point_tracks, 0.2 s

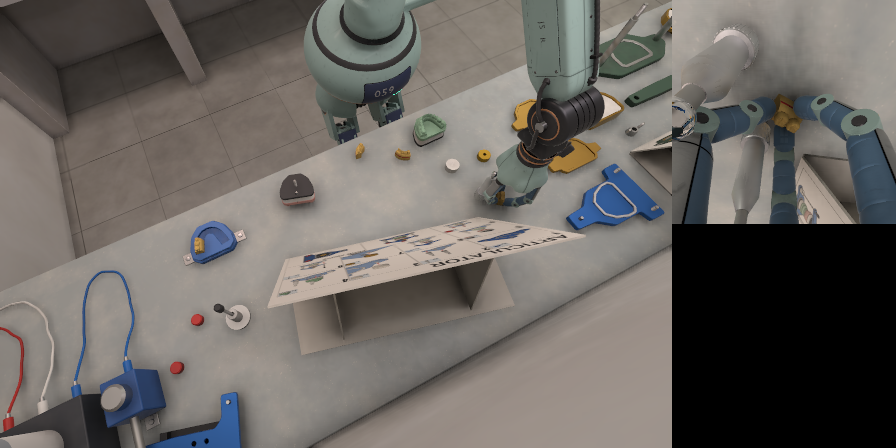R 353 -60 757, 5 41 91, -13 91 -40, 16, tips 0 -16 145, 14 9 148, -13 8 147. Base. Camera 706, -5 -40 -91
0: (524.6, 163.2, 0.648)
1: (499.4, 187.6, 0.764)
2: (500.5, 202.2, 0.750)
3: (0.000, -0.016, 0.145)
4: (0.014, 0.009, 0.148)
5: (-0.013, 0.008, 0.147)
base: (0.000, 0.000, 0.000)

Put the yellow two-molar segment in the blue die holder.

0: (526.3, 161.1, 0.642)
1: (500.9, 189.0, 0.755)
2: (501.5, 197.6, 0.747)
3: (0.000, -0.013, 0.144)
4: (-0.002, 0.007, 0.141)
5: (0.003, 0.005, 0.140)
